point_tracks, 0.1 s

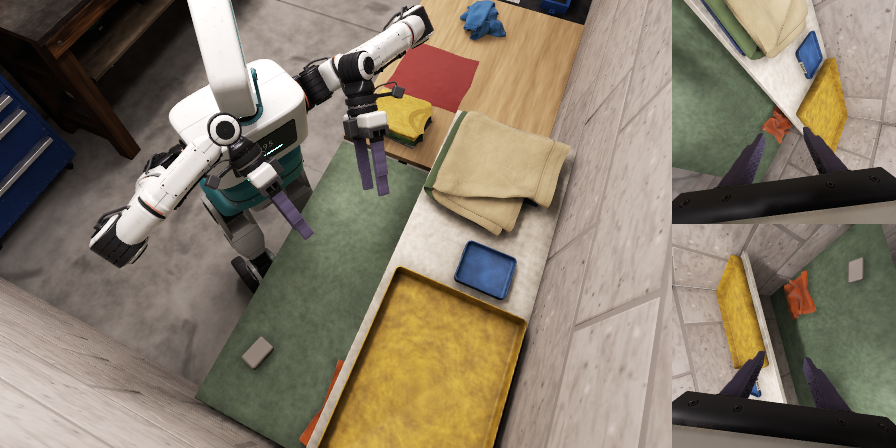R -77 7 917, 54 74 41, -35 -24 90, 70. L 89 -85 960, 18 93 31, 35 23 -91, 70. Base. Camera 1298, -1 -44 -90
0: (266.4, 183.5, 0.868)
1: (305.9, 231.6, 0.877)
2: (294.3, 221.3, 0.958)
10: (365.7, 133.3, 0.923)
11: (383.1, 189.0, 0.920)
12: (365.9, 183.0, 1.001)
base: (0.000, 0.000, 0.000)

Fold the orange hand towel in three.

0: (268.0, 188.5, 0.886)
1: (306.6, 235.5, 0.895)
2: (295.1, 225.0, 0.976)
10: (365.3, 138.6, 0.940)
11: (382.3, 193.4, 0.937)
12: (365.4, 187.1, 1.018)
